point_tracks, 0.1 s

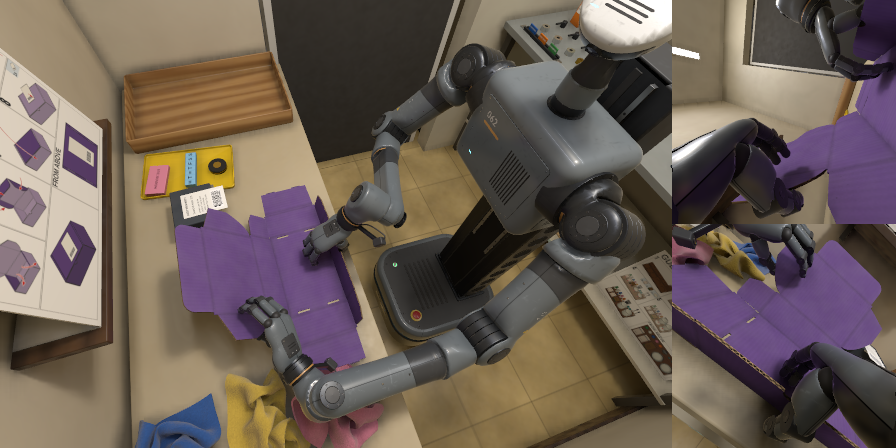R -22 82 912, -1 47 88, -94 29 -16, 56, tips 17 10 124, 27 85 124, 6 81 124, -15 78 121. L -176 201 739, -82 -17 55, 0 96 28, 47, tips 17 -13 124, 26 -76 125, 6 -76 124, -15 -75 121. Base. Camera 857, 4 -49 -87
0: (326.4, 233.8, 0.806)
1: (340.2, 249.3, 0.919)
2: (313.4, 257.8, 0.906)
3: (0.017, 0.010, 0.124)
4: (0.027, 0.085, 0.124)
5: (0.006, 0.081, 0.124)
6: (-0.015, 0.078, 0.121)
10: (295.6, 334.6, 0.672)
11: (255.2, 328.8, 0.748)
12: (253.2, 301.7, 0.729)
13: (0.017, -0.013, 0.124)
14: (0.026, -0.076, 0.125)
15: (0.006, -0.076, 0.124)
16: (-0.015, -0.075, 0.121)
base: (0.000, 0.000, 0.000)

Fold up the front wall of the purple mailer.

0: (326.0, 235.6, 0.813)
1: (340.6, 250.0, 0.925)
2: (314.3, 258.7, 0.915)
4: (0.027, 0.083, 0.125)
5: (0.006, 0.082, 0.124)
6: (-0.016, 0.078, 0.121)
10: (303.9, 333.1, 0.671)
11: (260.0, 317.7, 0.737)
12: (261.4, 304.3, 0.730)
13: (0.019, -0.039, 0.119)
14: (0.025, -0.064, 0.122)
15: (0.006, -0.070, 0.122)
16: (-0.015, -0.074, 0.121)
